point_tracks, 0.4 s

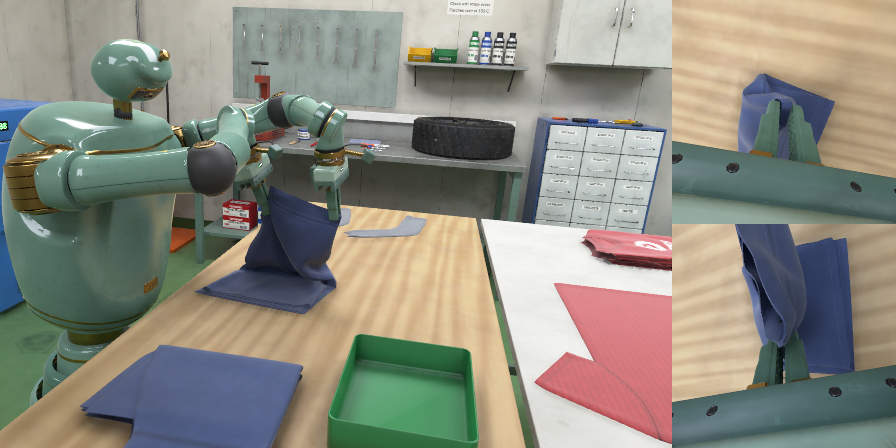R -163 -36 1237, 30 89 35, -26 43 -87, 5. L -2 -24 1196, 7 92 39, -29 39 -87, 11. Base. Camera 525, 5 -96 -28
0: (248.4, 160.6, 1.196)
1: (268.4, 205.7, 1.248)
2: (264.5, 209.8, 1.227)
10: (329.8, 161.9, 1.149)
11: (331.9, 215.0, 1.182)
12: (335.9, 209.9, 1.209)
base: (0.000, 0.000, 0.000)

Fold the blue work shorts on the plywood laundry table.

0: (247.4, 161.8, 1.194)
1: (267.5, 206.8, 1.246)
2: (263.9, 210.7, 1.226)
10: (329.0, 162.9, 1.147)
11: (331.6, 215.5, 1.183)
12: (335.0, 211.2, 1.205)
